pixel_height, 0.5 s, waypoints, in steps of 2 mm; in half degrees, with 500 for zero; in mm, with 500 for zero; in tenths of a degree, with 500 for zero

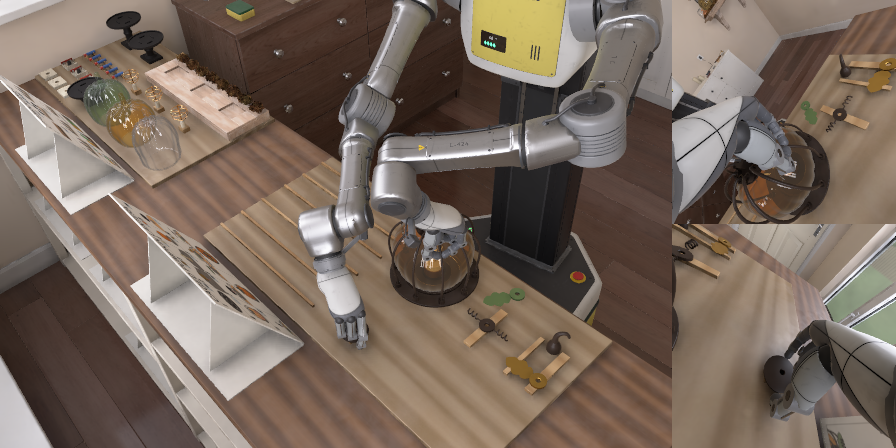R -76 1099 833, -1 100 -2, 31 -2 -95, 41, tips 13 11 129, 16 90 131, 7 47 80, -11 43 71. L 109 975 911, -10 99 9, -95 -7 -30, 0, tips 18 -43 122, 20 -59 123, 7 -47 69, -11 -40 65. Base. Camera 1903, -7 69 72, 99 10 0

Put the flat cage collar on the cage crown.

R353330400499502500499t500501501i500500500m500500499r500500499 L439256462499500499500t501490497i502510495m500500500 B500500500
